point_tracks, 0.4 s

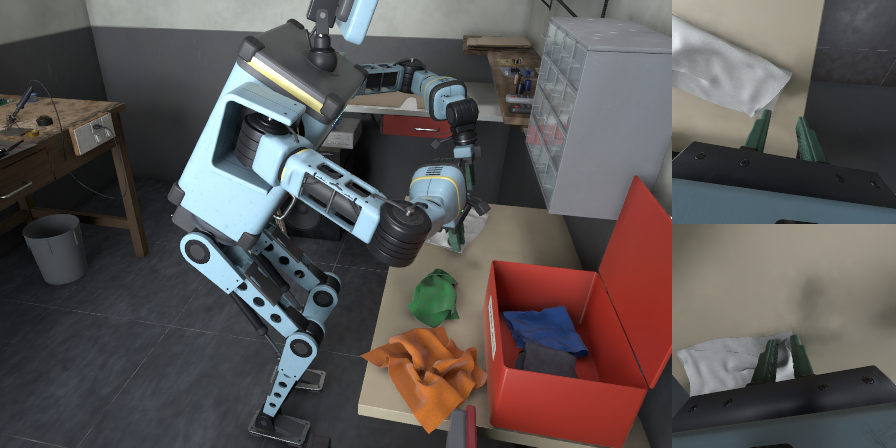R 310 48 1247, 25 80 55, -52 59 -62, 20. L 392 -119 1439, 20 92 33, 40 -38 83, 36. Base. Camera 672, 0 -87 -49
0: (451.5, 203.4, 1.181)
1: (460.0, 237.3, 1.260)
2: (454.3, 246.9, 1.235)
10: (464.4, 142.4, 1.400)
11: (470.7, 179.5, 1.462)
12: (467.4, 185.5, 1.416)
base: (0.000, 0.000, 0.000)

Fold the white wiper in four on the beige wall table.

0: (451.1, 203.4, 1.176)
1: (460.0, 236.9, 1.256)
2: (453.6, 247.6, 1.229)
10: (464.4, 142.4, 1.400)
11: (470.7, 179.5, 1.462)
12: (467.3, 185.5, 1.416)
